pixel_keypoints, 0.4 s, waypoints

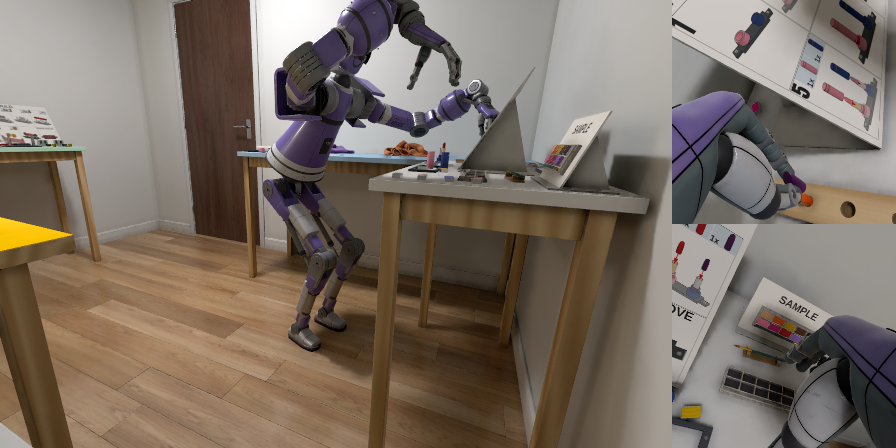R 245 -359 797, -2 97 26, 78 18 -60, 96, tips 15 -12 123, 21 106 124, 4 106 125, -13 107 122. L 613 -357 1287, -1 96 26, -22 -26 94, 0, tips 15 -35 124, 17 -56 125, 7 -44 65, -10 -41 57. Base. Camera 929, 2 -97 -26

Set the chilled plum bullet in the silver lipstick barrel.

R599210501574292500617286500 L628322492621368496627368488t501490497i502510496m500499498r499499499 B499500500
